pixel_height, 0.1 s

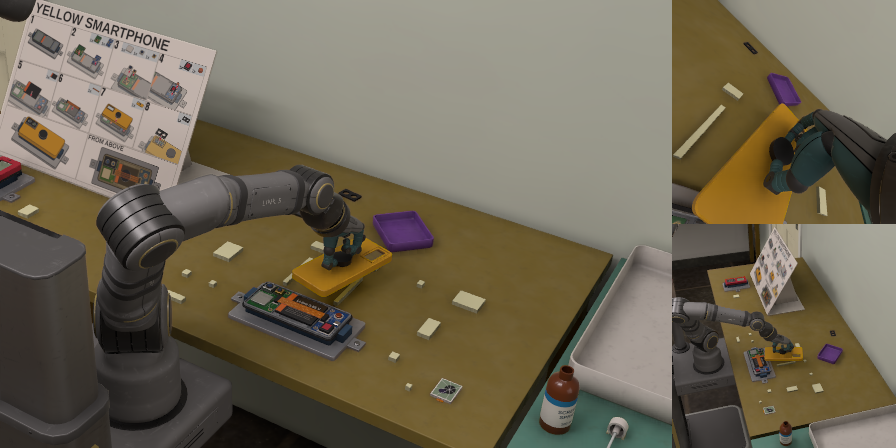R 63 927 1356, 0 100 1, 69 0 72, 17, tips 14 19 90, 14 59 91, 6 38 53. Base. Camera 991, 3 53 85, 100 -6 0

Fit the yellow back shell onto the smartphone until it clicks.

R339266063500458500485t500503499i501494498m500500501 B500500500
